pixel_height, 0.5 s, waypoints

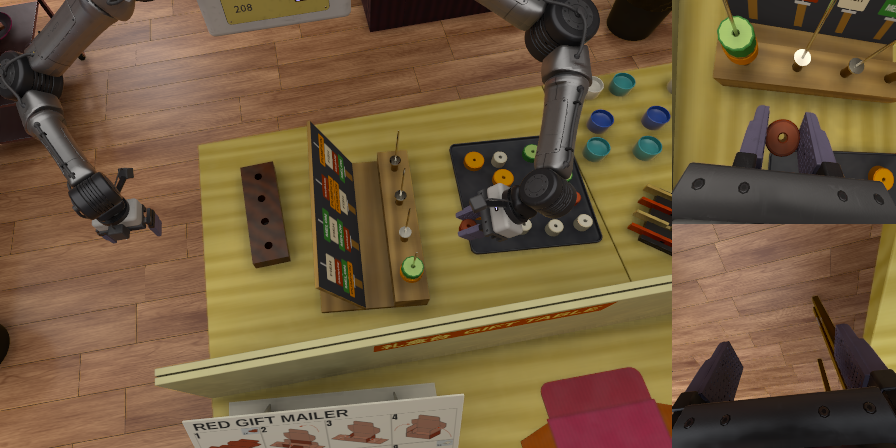R -519 959 428, 0 100 0, 99 0 15, 94. L 220 874 385, -66 75 -1, -1 0 100, 31. Base. Camera 1047, -5 91 41, 100 5 0

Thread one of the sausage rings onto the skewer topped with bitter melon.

R134230088 L420240256500494501497 B500500500
